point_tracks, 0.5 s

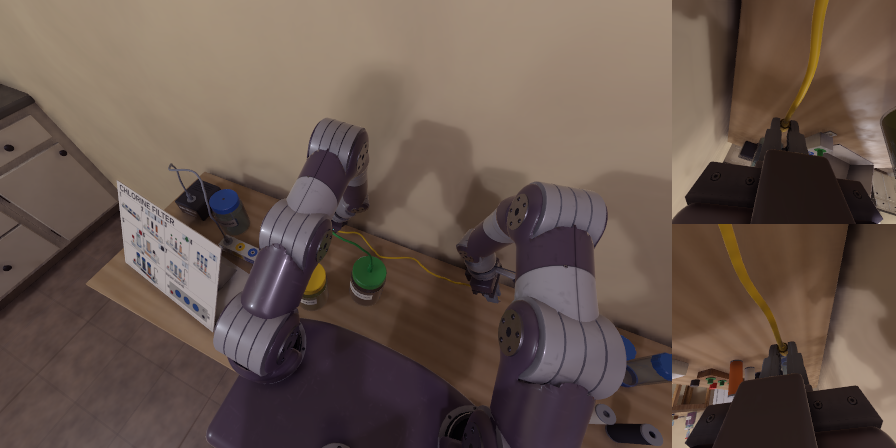R 438 198 763, 51 66 55, 50 -75 44, 13. L -59 9 907, -51 34 79, -14 87 -47, 12. Base. Camera 830, 0 -58 -81
0: (483.2, 269.8, 0.697)
1: (490.8, 299.3, 0.756)
2: (493.7, 289.2, 0.770)
10: (335.7, 212.3, 0.812)
11: (316.4, 230.2, 0.900)
12: (318.0, 221.6, 0.915)
base: (0.000, 0.000, 0.000)

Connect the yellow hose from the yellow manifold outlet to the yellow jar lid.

0: (481.1, 257.7, 0.633)
1: (481.0, 284.6, 0.713)
2: (484.0, 278.3, 0.719)
10: (318.1, 192.1, 0.770)
11: (307.3, 214.0, 0.868)
12: (306.4, 208.3, 0.875)
